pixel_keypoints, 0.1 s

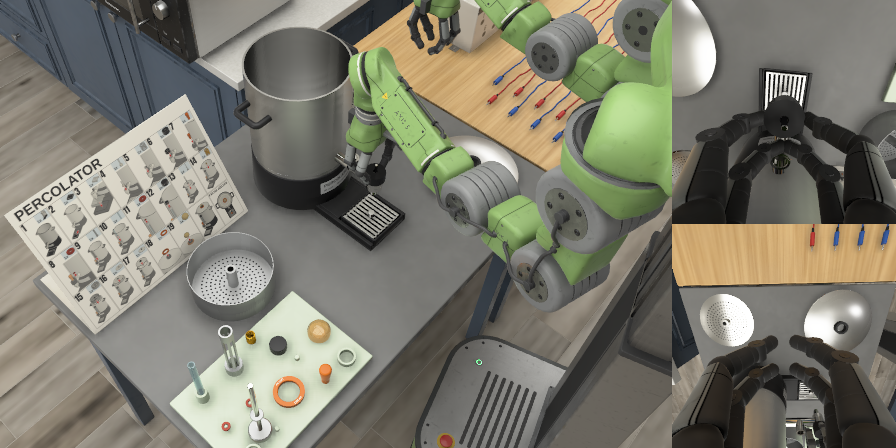R 209 -398 1517, -1 59 81, 75 54 -39, 12, tips 19 -14 146, 18 14 147, -18 14 147, -18 -14 146. L 65 -116 1425, 0 59 80, -62 63 -47, 36, tips 19 26 145, 18 -26 146, -18 -4 145, -18 5 145. Base. Camera 1256, 1 -59 -81

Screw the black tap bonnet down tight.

R601158500t500500500i500500500m500500500 L536351502525417507542407496t500469486i500546474m500541466r500460468 B500500500
